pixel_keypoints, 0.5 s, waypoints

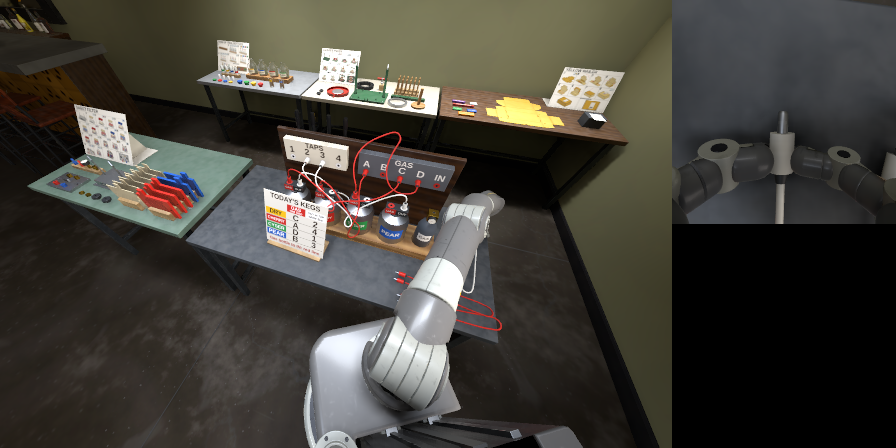R 645 11 1159, 12 33 93, 97 18 -19, 10, tips 0 -19 157, 30 99 175, 0 14 159, -30 124 158. Base. Camera 1669, 0 -64 -77

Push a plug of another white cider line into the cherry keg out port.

R638480468625494470628495473t500507497i500493503m500488494r500485511 B500500500
